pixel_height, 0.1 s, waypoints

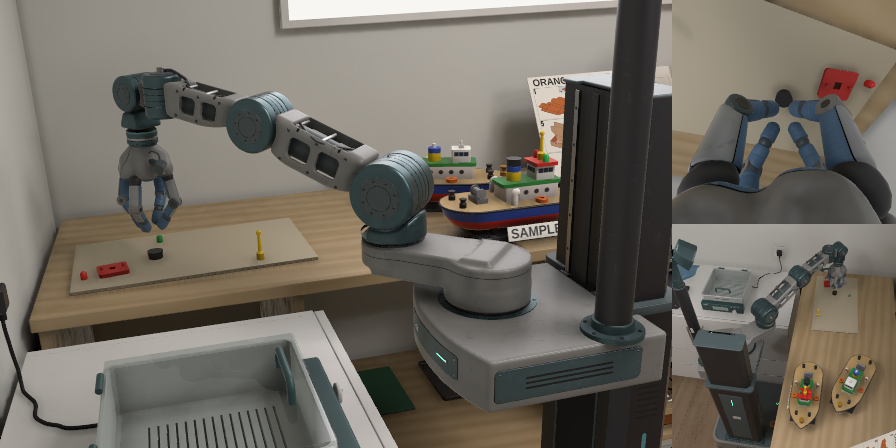R -397 469 1439, -3 100 2, -97 -3 23, 25, tips 0 -22 158, 22 0 158, 0 22 158, -22 0 158. Base. Camera 557, -1 32 95, 100 4 0

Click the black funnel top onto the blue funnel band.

R150223081501500502501t500500500i501500500m500500500r499500500 B500500499
